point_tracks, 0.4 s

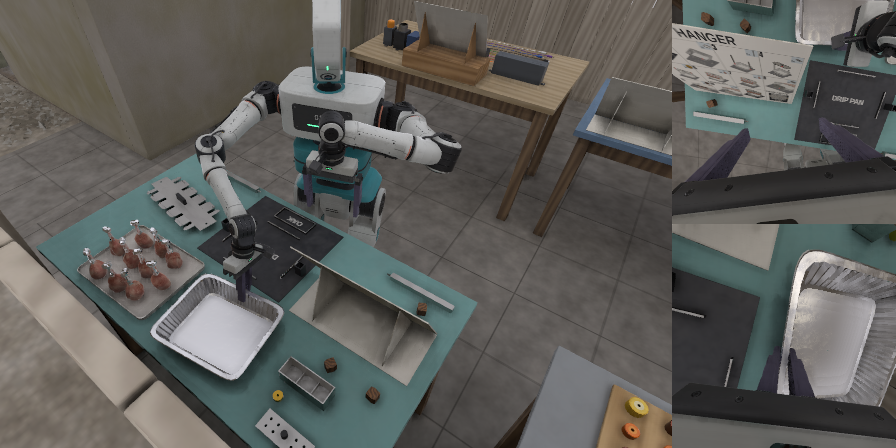R -289 225 1267, -11 84 53, -45 43 -78, 14. L -9 -50 1155, 1 71 70, -95 -22 23, 128. Base. Camera 1091, -1 -71 -70
0: (242.6, 264.3, 1.204)
1: (246.6, 291.3, 1.281)
2: (239.8, 297.4, 1.254)
10: (331.2, 172.0, 1.071)
11: (307.8, 200.1, 1.172)
12: (356.5, 211.1, 1.137)
base: (0.000, 0.000, 0.000)

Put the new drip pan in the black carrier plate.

0: (238.9, 251.6, 1.161)
1: (242.4, 280.9, 1.235)
2: (237.3, 284.1, 1.221)
